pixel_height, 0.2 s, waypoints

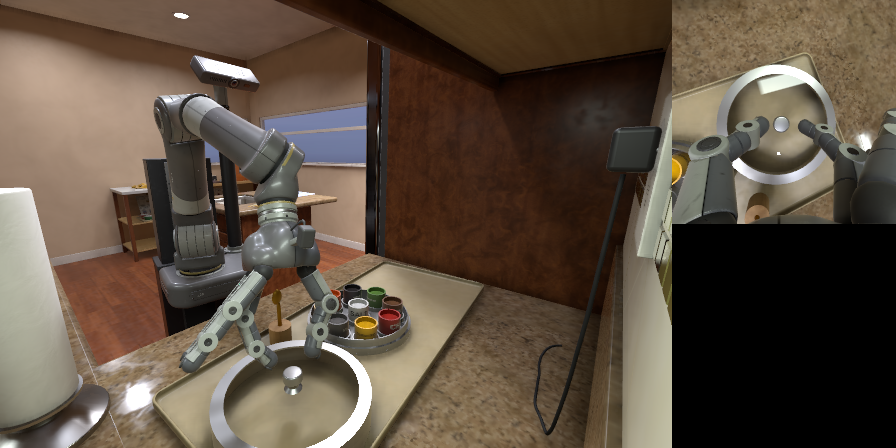R -67 264 367, 12 89 -44, -88 -10 -46, 39, tips 0 -32 176, 30 125 157, 0 30 178, -30 124 158. Camera 371, 0 24 97, 100 1 0

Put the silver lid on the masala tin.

R290362081500501500496t500504500i500499501m500497500r500501499
